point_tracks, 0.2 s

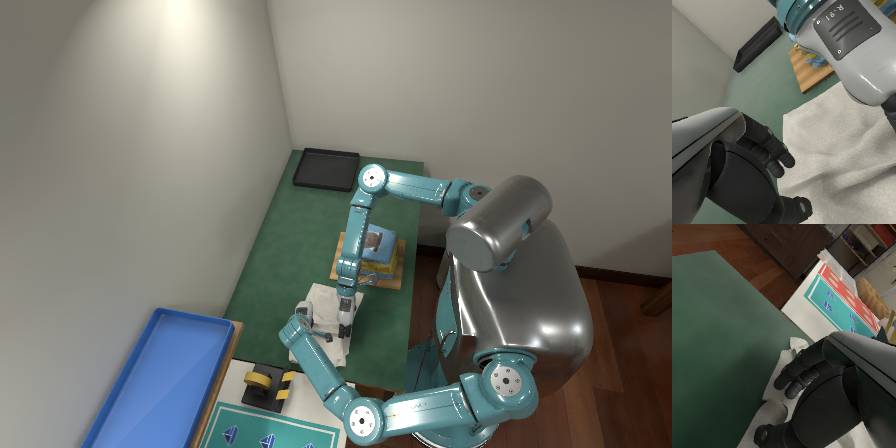R 40 339 1232, 5 63 77, -24 76 -61, 40, tips 15 19 125, 21 74 126, 4 75 125. L -88 318 1192, 5 59 81, 6 80 -59, 33, tips 15 -23 125, 21 -71 125, 4 -71 126. Base. Camera 1195, -5 -62 -78
0: (346.2, 308.3, 1.139)
1: (349.1, 316.4, 1.250)
2: (345.2, 333.1, 1.213)
3: (0.015, 0.019, 0.125)
4: (0.021, 0.074, 0.126)
5: (0.004, 0.075, 0.125)
10: (303.4, 306.4, 1.096)
11: (307.9, 329.6, 1.177)
12: (307.6, 313.7, 1.208)
13: (0.015, -0.023, 0.125)
14: (0.021, -0.071, 0.125)
15: (0.004, -0.071, 0.126)
base: (0.000, 0.000, 0.000)

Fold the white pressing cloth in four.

0: (346.2, 308.5, 1.140)
1: (349.1, 316.7, 1.251)
2: (345.2, 333.2, 1.215)
3: (0.015, 0.020, 0.124)
10: (303.4, 306.3, 1.096)
11: (307.9, 329.6, 1.177)
12: (307.7, 313.6, 1.208)
13: (0.015, -0.022, 0.125)
